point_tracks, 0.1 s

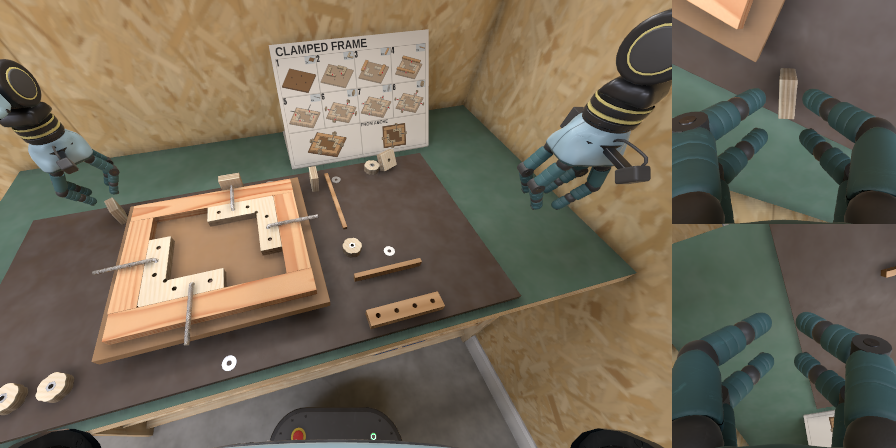R 343 -50 458, 0 61 79, -100 0 -1, 17, tips 19 -17 131, 19 17 132, -19 16 131, -19 -16 131. L -505 -73 592, 1 61 79, -73 55 -42, 27, tips 19 21 131, 19 -21 131, -19 -22 131, -19 21 131. Base. Head 0 52. Camera 529, 0 -61 -79
0: (597.5, 128.8, 0.364)
1: (554.1, 192.9, 0.459)
2: (531.6, 192.9, 0.458)
3: (0.019, -0.017, 0.131)
4: (0.019, 0.017, 0.132)
5: (-0.019, 0.016, 0.131)
6: (-0.019, -0.016, 0.131)
10: (51.9, 141.0, 0.497)
11: (85.8, 194.2, 0.582)
12: (109.4, 183.4, 0.602)
13: (0.019, 0.021, 0.131)
14: (0.019, -0.021, 0.131)
15: (-0.019, -0.022, 0.131)
16: (-0.019, 0.021, 0.131)
base: (0.000, 0.000, 0.000)
head: (-0.001, 0.907)

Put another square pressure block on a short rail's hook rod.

0: (597.7, 128.8, 0.364)
1: (554.3, 192.9, 0.459)
2: (531.5, 192.9, 0.458)
6: (-0.019, -0.017, 0.131)
10: (49.7, 141.7, 0.498)
11: (83.3, 194.6, 0.583)
12: (107.3, 184.1, 0.602)
13: (0.019, 0.022, 0.131)
14: (0.019, -0.022, 0.131)
15: (-0.019, -0.021, 0.131)
16: (-0.019, 0.022, 0.131)
head: (0.001, 0.908)
